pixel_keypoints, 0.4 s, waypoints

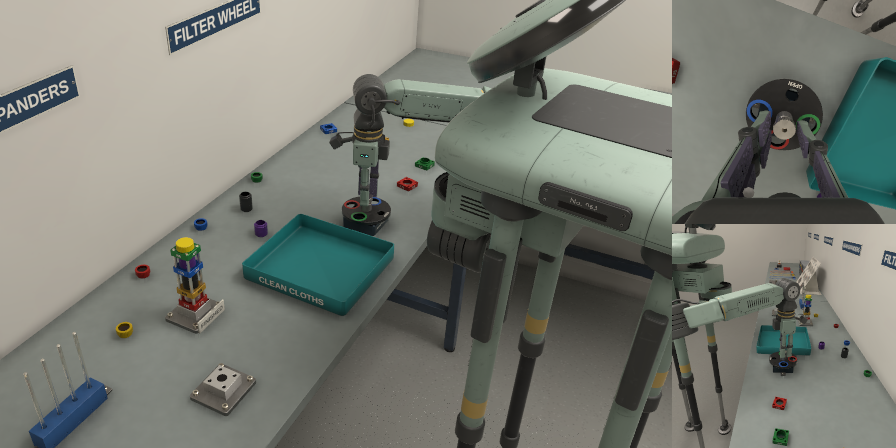R 70 -71 1579, 0 83 56, -21 54 -81, 33. Base. Camera 899, 0 -83 -55

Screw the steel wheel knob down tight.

R531384500522447497537460503 B500500500
